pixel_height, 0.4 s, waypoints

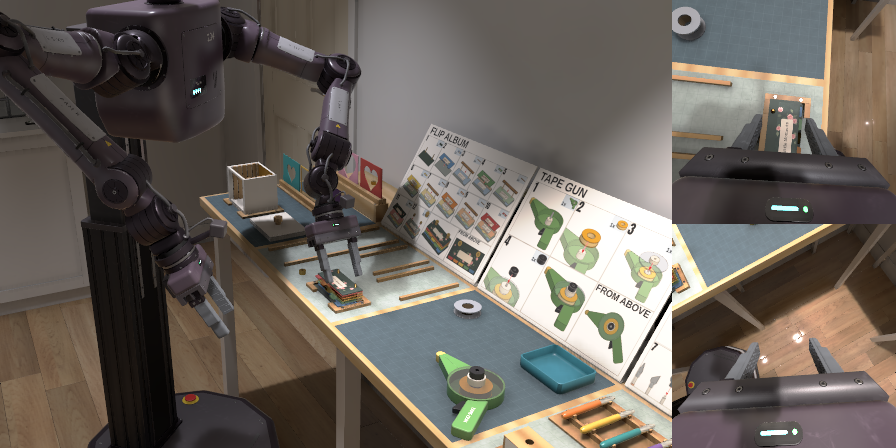R -191 626 1116, 50 87 2, 4 0 -100, 71. L 17 713 1464, 24 86 -45, -88 0 -48, 61. Camera 771, 0 38 93, 100 0 0

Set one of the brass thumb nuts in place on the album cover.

R222317145 L335258084507474506469
